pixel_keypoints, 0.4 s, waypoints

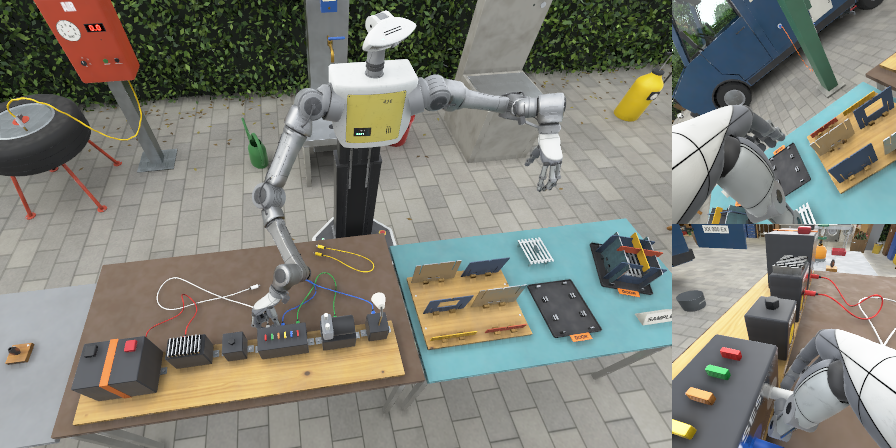R -248 387 1292, 14 92 36, -99 14 2, 4, tips 17 36 121, 19 64 122, 7 49 67, -11 47 60. L 695 -172 1240, -1 61 79, -14 -78 60, 104, tips 9 10 133, 25 -112 135, 6 -113 135, -11 -113 131. Base. Camera 2114, 1 -61 -79

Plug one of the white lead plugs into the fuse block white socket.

R425606494437646495427649495t499496501i499508501m500498510r500498508 L712386500
